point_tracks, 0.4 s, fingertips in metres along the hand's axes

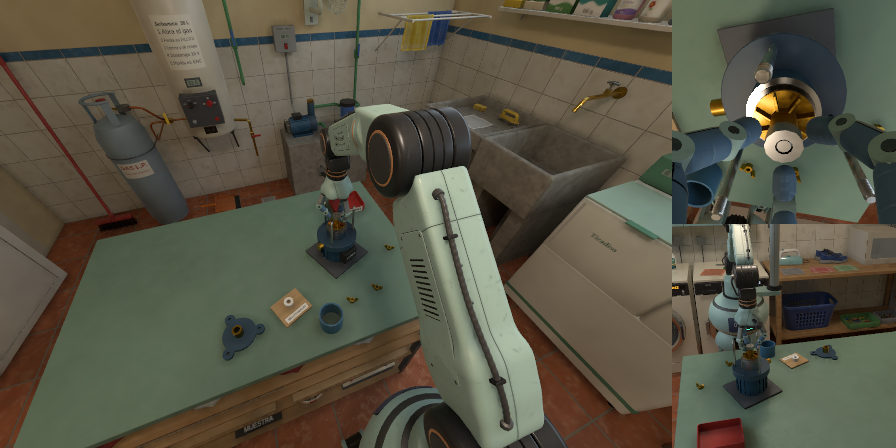R 3 -33 806, 0 71 71, 100 -6 5, 37, tips 0 -26 146, 23 13 146, -23 14 147. Base. Camera 1573, 0 -70 -71
0: (335.7, 182.7, 0.722)
1: (327.1, 213.5, 0.805)
2: (344.5, 212.4, 0.808)
3 thumb: (0.000, -0.026, 0.146)
4 index: (0.023, 0.013, 0.146)
5 middle: (-0.023, 0.014, 0.147)
base: (0.000, 0.000, 0.000)

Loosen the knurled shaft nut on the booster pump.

0: (335.9, 184.0, 0.724)
1: (329.4, 210.0, 0.823)
2: (342.5, 217.8, 0.796)
4 index: (0.022, 0.013, 0.146)
